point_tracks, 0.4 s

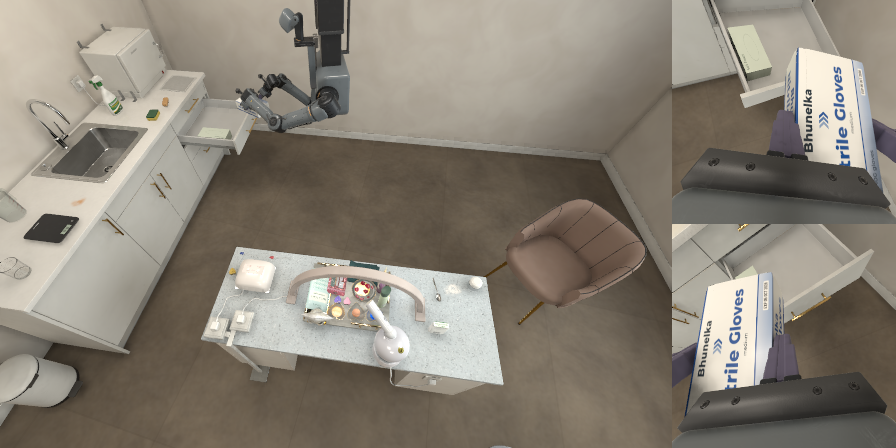R -556 -912 2171, -62 25 74, 47 -64 61, 0. L -635 -817 2104, -44 3 90, 64 -69 34, 0. Base. Camera 2246, 0 -58 -82
0: (265.9, 87.7, 2.081)
1: (257.6, 97.9, 2.164)
2: (259.3, 96.8, 2.177)
10: (247.8, 100.1, 1.996)
11: (245.8, 106.2, 2.107)
12: (243.7, 107.8, 2.100)
base: (0.000, 0.000, 0.000)

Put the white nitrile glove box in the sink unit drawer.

0: (265.4, 87.3, 2.079)
1: (256.9, 97.5, 2.161)
2: (258.7, 96.4, 2.173)
10: (247.9, 99.3, 1.997)
11: (246.0, 105.1, 2.109)
12: (243.9, 106.7, 2.102)
base: (0.066, -0.055, -0.004)
